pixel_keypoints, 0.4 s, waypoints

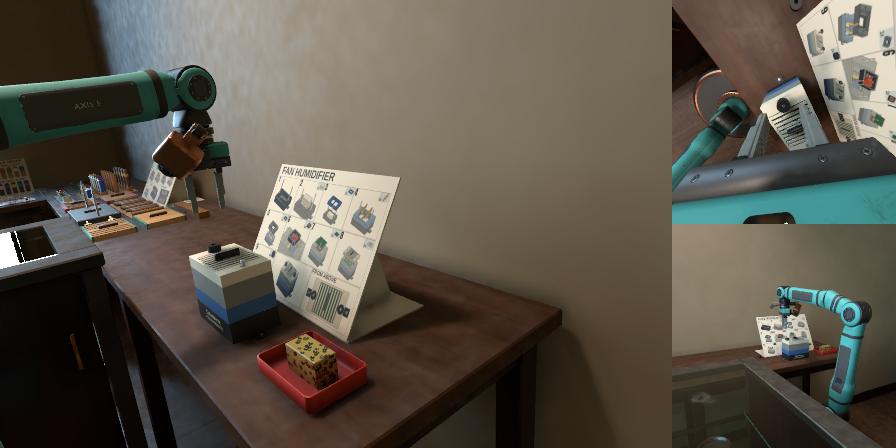R -259 -40 894, 10 96 27, 92 -19 33, 42. Camera 407, -10 -96 -27

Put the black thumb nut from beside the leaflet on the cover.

R362368534363459516382449551
